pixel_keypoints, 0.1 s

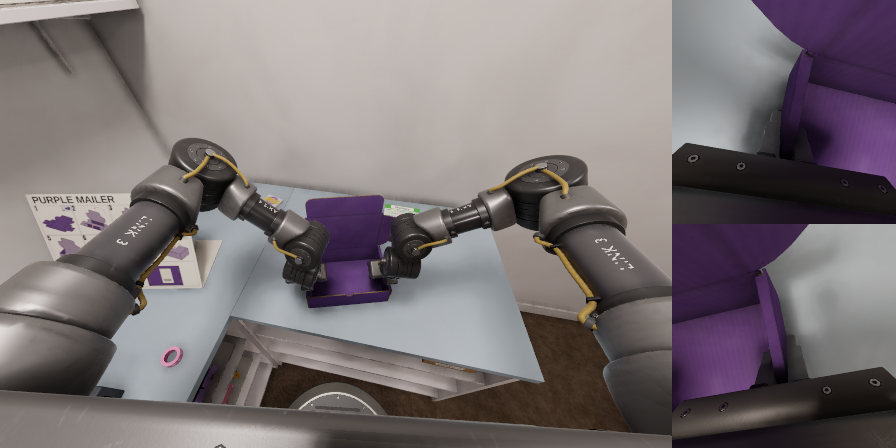R 144 154 725, -4 31 95, 100 -7 7, 9. L -85 167 713, -4 31 95, 100 -7 6, 10. Base. Head 3 48. Camera 663, 0 -67 -74

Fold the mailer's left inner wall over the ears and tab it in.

R551565512538569513544568512 L468577517474578517468579517 B500500486
